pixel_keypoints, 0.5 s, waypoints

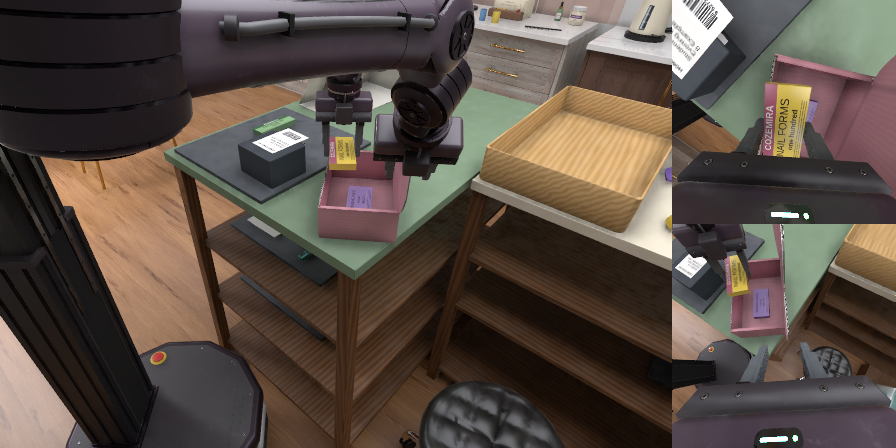R 111 -82 641, 5 30 95, 100 6 -7, 45. L 13 -158 893, -2 79 61, 100 0 3, 54. Base. Camera 544, 1 -79 -61

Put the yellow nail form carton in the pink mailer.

R582358499549417499594421498 L527369522539445516509443524 B500500500
